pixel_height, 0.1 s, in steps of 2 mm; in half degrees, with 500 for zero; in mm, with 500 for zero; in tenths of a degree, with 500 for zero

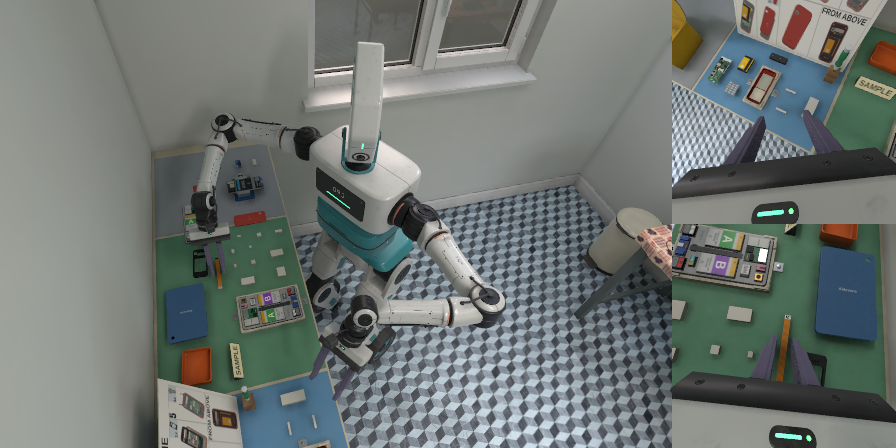R -352 1273 819, 13 88 -46, -96 0 -27, 26. L 27 1139 386, -32 86 -39, -76 0 65, 70. Base. Camera 2122, 4 77 63, 100 -5 0

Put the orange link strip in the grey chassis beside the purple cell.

R217270423500500500500 B500500500
